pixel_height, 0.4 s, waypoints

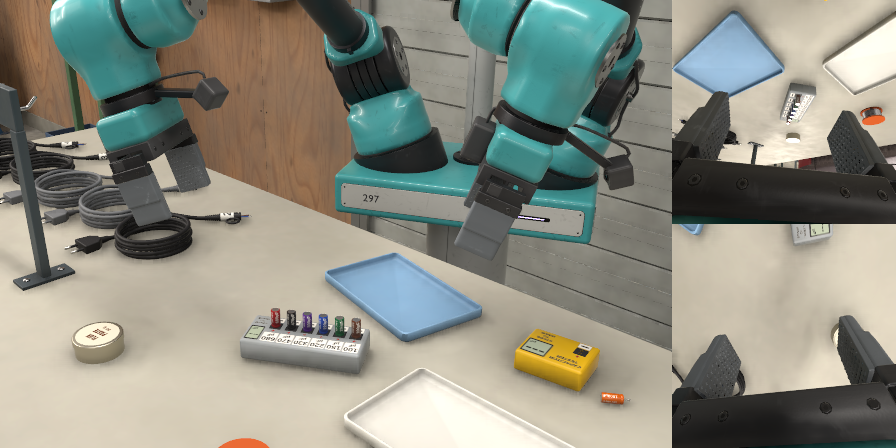R -183 285 753, 31 95 -8, -24 0 -97, 94. L 144 283 669, -34 94 8, -24 0 -97, 94. Camera 435, 0 39 92, 100 1 0

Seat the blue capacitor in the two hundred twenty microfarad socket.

done
